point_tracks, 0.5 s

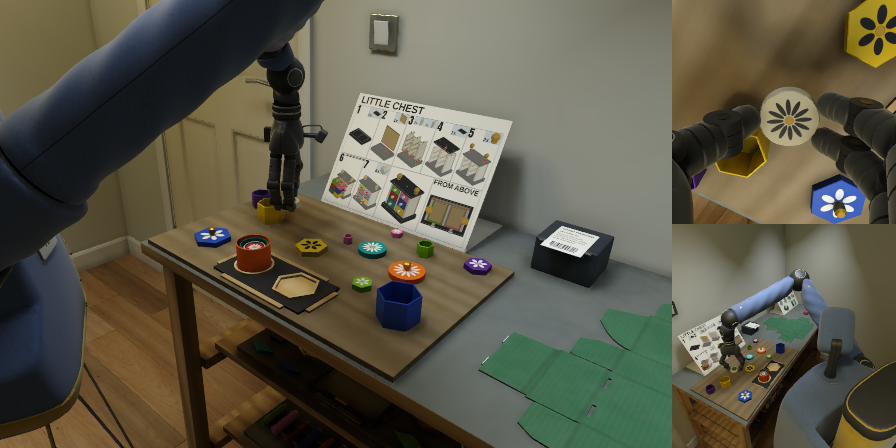R -105 -63 1184, -2 90 44, -18 43 -88, 41, tips 0 -30 176, 15 34 178, -15 34 178. Base. Camera 545, 2 -91 -42
0: (286.6, 142.6, 1.131)
1: (291.4, 189.5, 1.210)
2: (284.3, 200.0, 1.157)
3: (0.000, -0.030, 0.176)
4: (0.015, 0.034, 0.178)
5: (-0.015, 0.034, 0.178)
base: (0.000, 0.000, 0.000)

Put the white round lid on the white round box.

0: (258.3, 149.3, 1.026)
1: (267.9, 202.4, 1.096)
2: (253.2, 210.1, 1.061)
3: (0.000, -0.027, 0.176)
4: (0.015, 0.032, 0.178)
5: (-0.015, 0.032, 0.178)
